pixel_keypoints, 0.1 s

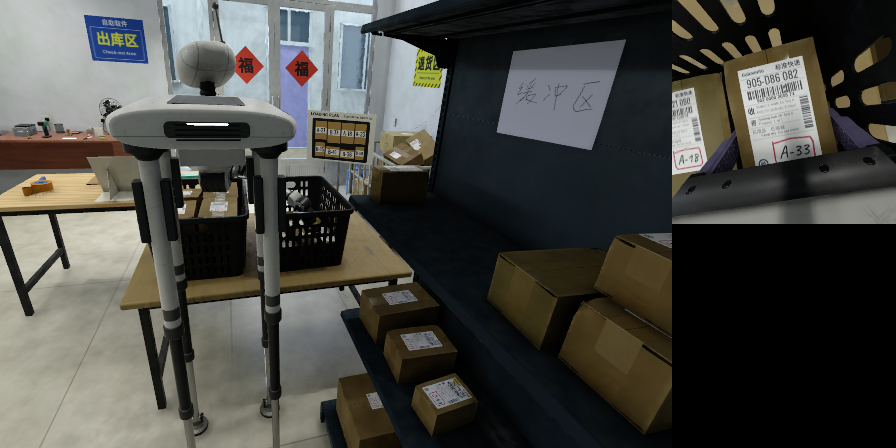R -84 89 1755, 33 81 48, 30 39 -87, 108. Base. Camera 901, 5 -92 -39

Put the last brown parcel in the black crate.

R474501504479523500485537508 B500500500
